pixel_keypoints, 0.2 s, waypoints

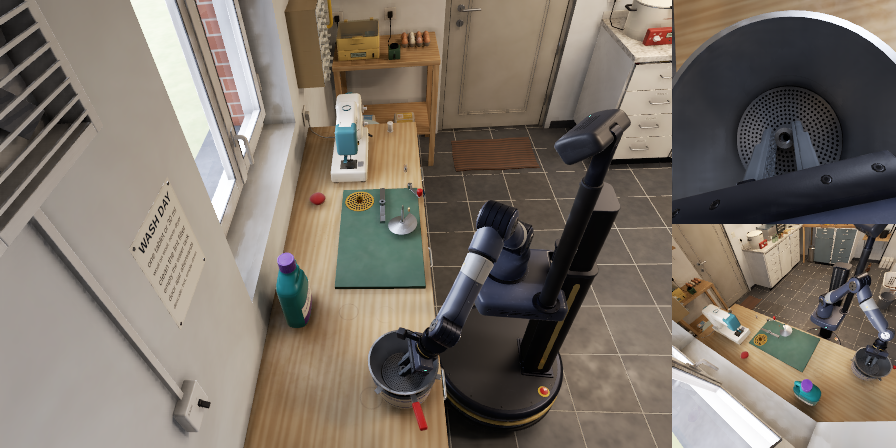R 203 434 1350, -40 65 64, -1 -71 71, 21. Base. Camera 1371, -10 -71 -70

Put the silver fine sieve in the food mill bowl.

R586686503567719509565710498 B500500500
